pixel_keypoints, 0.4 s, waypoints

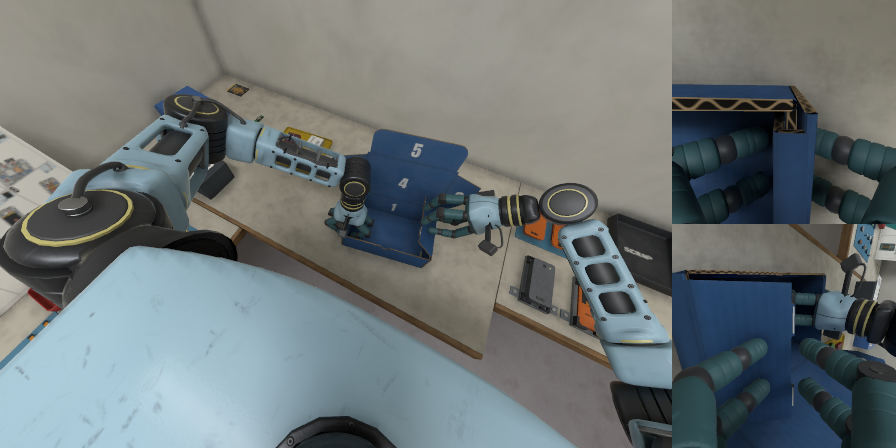R 223 -12 524, -73 9 68, -61 -52 -59, 24, tips 19 -20 131, 19 20 131, -19 19 131, -19 -20 131. L 36 21 667, -3 55 83, -95 -27 14, 19, tips 19 18 109, 19 -18 109, -19 -17 109, -19 18 109. Base. Head 29 63. Camera 602, 0 -46 -89

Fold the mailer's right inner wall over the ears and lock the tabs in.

R664476460604495469597482479t500501500i500500500m500500500r500500500 L514474513503509510518515509t500500500i500500500m500483511r500500500 B500500500
